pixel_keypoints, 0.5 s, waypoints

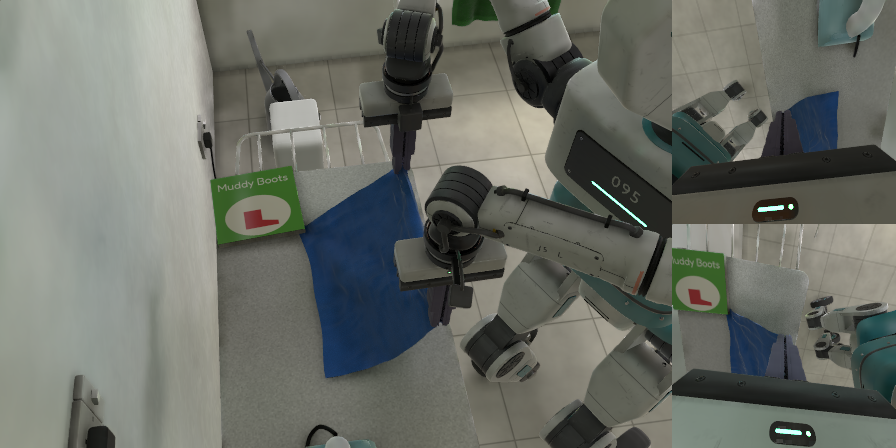R 105 -98 1143, 3 59 81, 99 -13 6, 2. L 143 126 981, 3 58 81, -99 13 -6, 2. Camera 1914, -3 -58 -81

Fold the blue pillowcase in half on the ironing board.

R597253409585346417596345417 L658497391633581403654578403
